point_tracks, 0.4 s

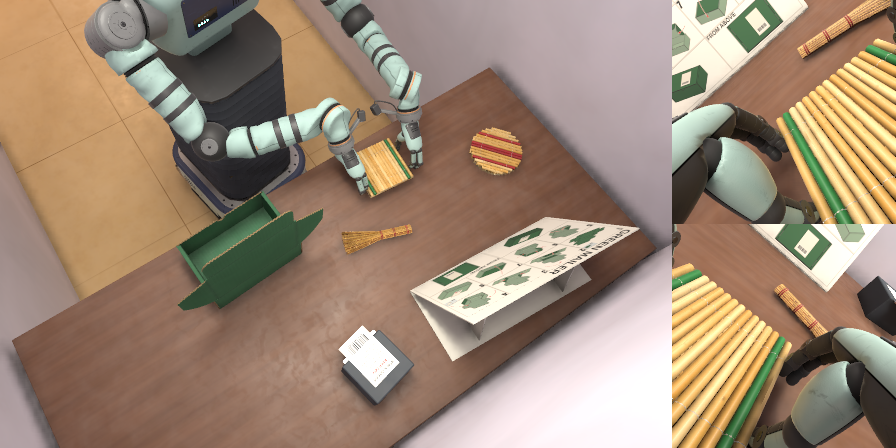R 57 -119 1386, 9 31 95, 42 85 -32, 50, tips 11 8 104, 16 71 105, 4 71 105. L 181 -179 1414, -15 42 89, -52 -80 29, 50, tips 11 -9 104, 16 -71 105, 4 -71 105. Base. Camera 2051, 3 -37 -93
0: (354.3, 157.8, 1.272)
1: (351.2, 166.5, 1.397)
2: (362.7, 188.6, 1.375)
3: (0.011, 0.008, 0.104)
4: (0.016, 0.071, 0.105)
5: (0.004, 0.071, 0.105)
10: (416.0, 129.6, 1.307)
11: (395.7, 145.8, 1.424)
12: (410.3, 165.8, 1.404)
13: (0.011, -0.009, 0.104)
14: (0.016, -0.071, 0.105)
15: (0.004, -0.071, 0.105)
base: (0.000, 0.000, 0.000)

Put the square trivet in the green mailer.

0: (349.4, 144.4, 1.195)
1: (346.0, 154.8, 1.320)
2: (359.1, 177.6, 1.298)
3: (0.015, 0.008, 0.104)
4: (0.019, 0.071, 0.105)
5: (0.004, 0.070, 0.105)
10: (412.5, 113.6, 1.230)
11: (391.0, 132.5, 1.347)
12: (407.0, 153.4, 1.327)
13: (0.014, -0.008, 0.104)
14: (0.018, -0.070, 0.105)
